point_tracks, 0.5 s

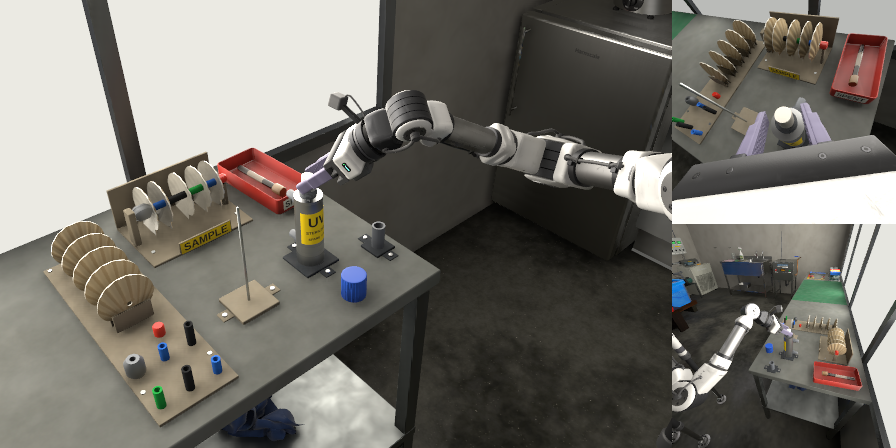R -48 -81 1112, -74 41 53, 24 -58 78, 45. Base. Camera 1572, -1 -80 -60
0: (359.1, 145.7, 1.048)
1: (302.8, 187.4, 1.087)
2: (313.0, 168.2, 1.138)
base: (0.000, 0.000, 0.000)

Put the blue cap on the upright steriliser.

0: (374.1, 131.0, 1.008)
1: (332.0, 191.3, 1.053)
2: (332.2, 162.4, 1.105)
